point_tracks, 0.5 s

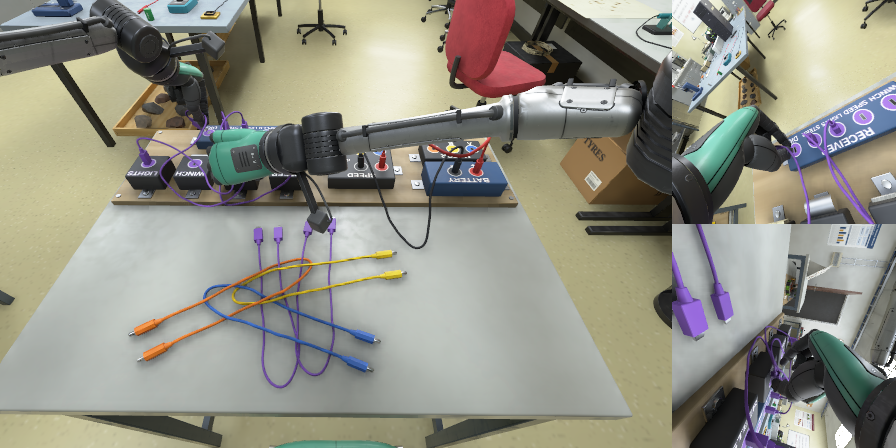R -173 -100 521, -33 -22 92, -93 25 -27, 13, tips 15 27 125, 15 66 126, 6 43 75, -9 40 66, -21 39 60. L -270 -211 614, -1 64 77, 8 77 -64, 0, tips 14 -41 123, 17 -52 125, 6 -45 63, -10 -43 56, -22 -42 51. Base. Head 0 40. Camera 401, 0 -64 -77
0: (237.5, 169.5, 0.411)
1: (244.6, 163.4, 0.525)
2: (225.4, 167.1, 0.516)
3: (0.015, 0.027, 0.125)
4: (0.015, 0.066, 0.126)
5: (0.006, 0.043, 0.075)
6: (-0.009, 0.040, 0.066)
7: (-0.021, 0.039, 0.060)
10: (179.9, 56.9, 0.522)
11: (201.6, 122.2, 0.608)
12: (203.6, 116.8, 0.621)
13: (0.014, -0.041, 0.123)
14: (0.017, -0.052, 0.125)
15: (0.006, -0.045, 0.063)
16: (-0.010, -0.043, 0.056)
17: (-0.022, -0.042, 0.051)
base: (0.000, 0.000, 0.000)
head: (0.000, 0.697)

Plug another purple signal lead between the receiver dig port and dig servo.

0: (231.9, 169.3, 0.408)
1: (240.3, 163.2, 0.522)
2: (220.9, 167.0, 0.513)
4: (0.015, 0.066, 0.125)
10: (179.9, 57.0, 0.522)
11: (201.6, 122.3, 0.608)
12: (203.6, 116.8, 0.621)
13: (0.017, -0.057, 0.117)
14: (0.020, -0.034, 0.116)
16: (-0.011, -0.043, 0.056)
17: (-0.021, -0.042, 0.051)
head: (0.003, 0.695)
